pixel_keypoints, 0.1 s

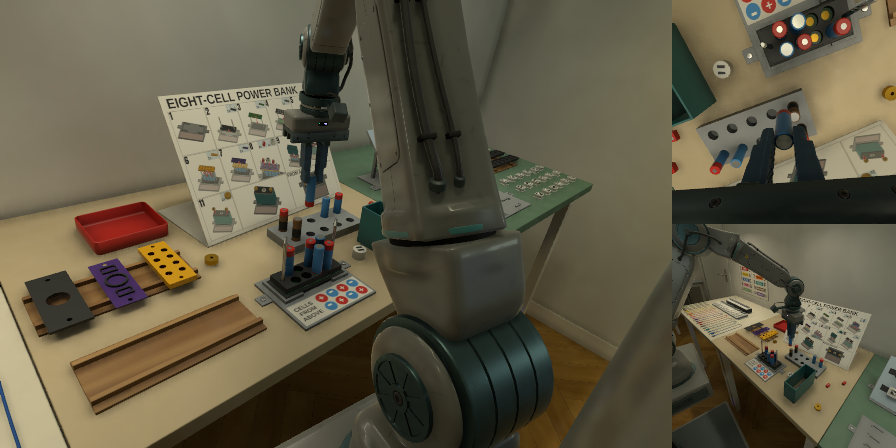R -45 -92 806, -11 87 48, -88 14 -45, 17. Camera 1282, 12 -87 -48

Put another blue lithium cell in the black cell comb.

R479341451477438451468440457
